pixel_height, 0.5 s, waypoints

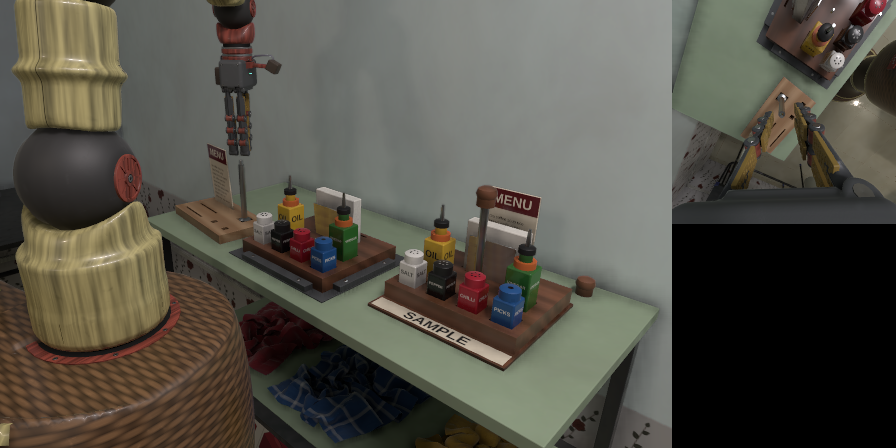R -205 258 1123, 0 100 -2, -20 -2 -98, 34. Base. Camera 460, 0 37 93, 100 -1 0

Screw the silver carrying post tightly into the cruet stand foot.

R239145195501497501500 B500500500
